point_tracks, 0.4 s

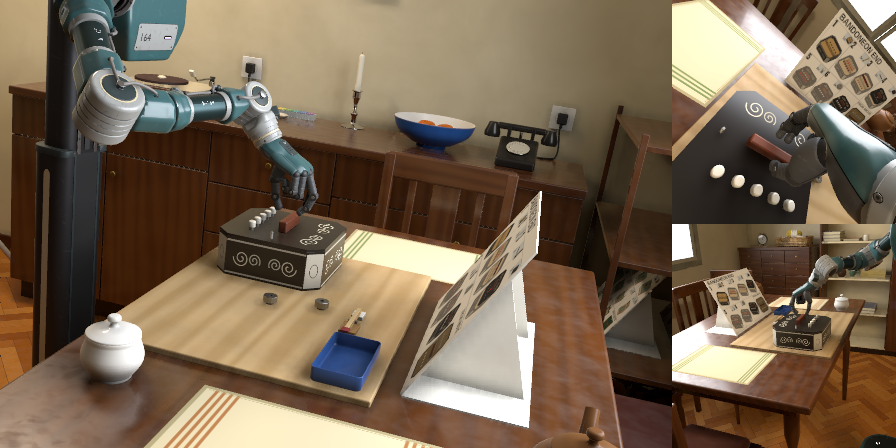R -93 -37 1566, -12 95 28, 96 19 -22, 33, tips 15 23 124, 24 70 126, 7 71 125, -10 40 66, -22 40 59. Base. Camera 1321, 13 -95 -28
0: (295.7, 147.3, 1.533)
1: (277.1, 202.5, 1.572)
2: (301.5, 207.3, 1.560)
3: (0.015, 0.023, 0.124)
4: (0.024, 0.070, 0.126)
5: (0.007, 0.071, 0.125)
6: (-0.010, 0.040, 0.066)
7: (-0.022, 0.040, 0.059)
base: (0.000, 0.000, 0.000)

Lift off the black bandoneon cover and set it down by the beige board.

0: (296.7, 150.7, 1.534)
1: (277.7, 205.8, 1.573)
2: (302.1, 210.7, 1.561)
6: (-0.010, 0.040, 0.065)
base: (0.000, 0.000, 0.001)
